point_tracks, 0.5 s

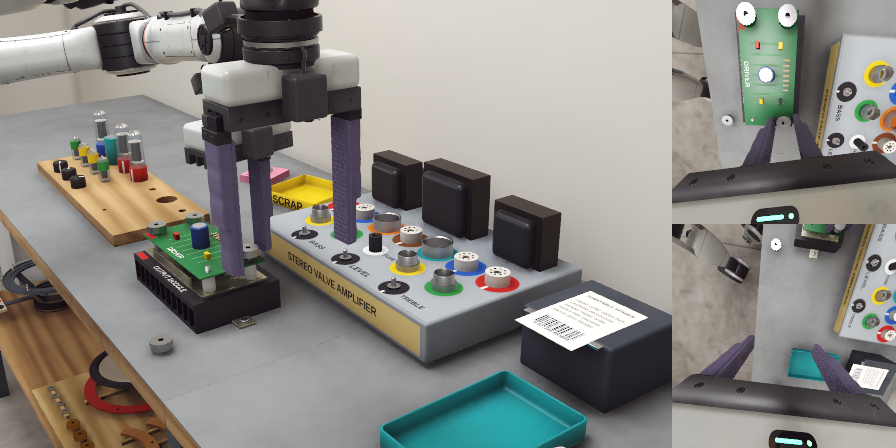R -41 18 704, 3 93 36, 83 -22 52, 108. L -110 26 979, 4 93 36, 71 -28 65, 34. Camera 1288, -3 -93 -36
0: (283.6, 112.5, 0.660)
1: (227.1, 259.9, 0.671)
2: (347.7, 226.6, 0.736)
10: (240.0, 152.1, 0.936)
11: (264.1, 237.6, 0.996)
12: (230.5, 250.3, 0.961)

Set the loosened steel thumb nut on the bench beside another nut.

0: (283.5, 112.4, 0.660)
1: (227.0, 259.9, 0.670)
2: (347.6, 226.6, 0.736)
10: (240.3, 152.1, 0.936)
11: (254.9, 242.1, 0.984)
12: (240.3, 245.5, 0.975)
